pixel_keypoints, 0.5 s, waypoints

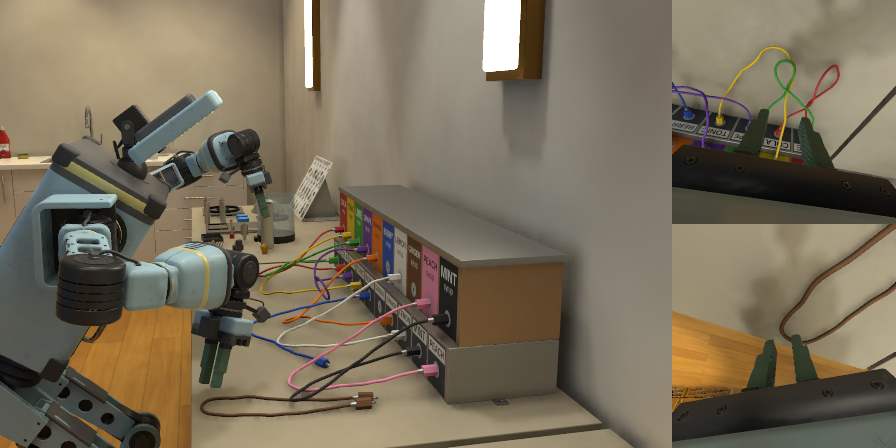R -233 288 1247, -20 98 -9, 80 11 -59, 20. L -206 -34 1944, 26 94 23, -21 -18 96, 38. Base. Camera 557, -1 -98 -19

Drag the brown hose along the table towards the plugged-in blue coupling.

R394651496371738505380749499 L416422500 B500500500
